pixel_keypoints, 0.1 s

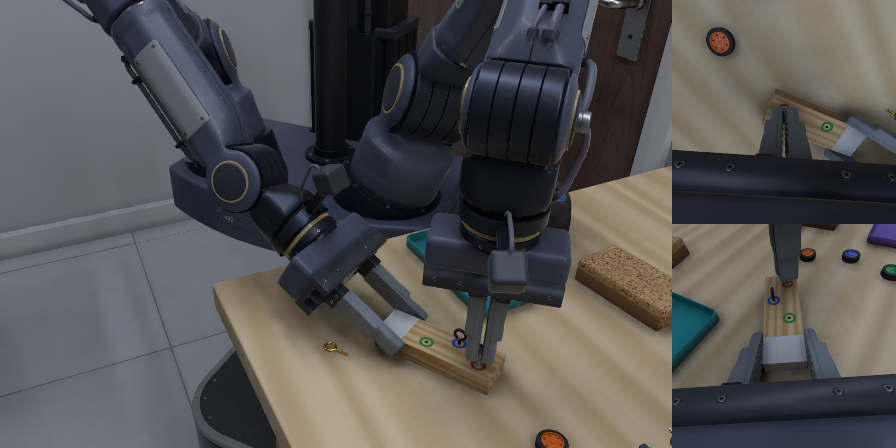R 66 104 625, 71 68 -16, -56 42 -71, 39. L 132 110 565, 0 85 53, -96 -14 24, 3. Camera 432, 0 -85 -52

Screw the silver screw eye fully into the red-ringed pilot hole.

R480530500569645479560660523 L660512501621672505665685497
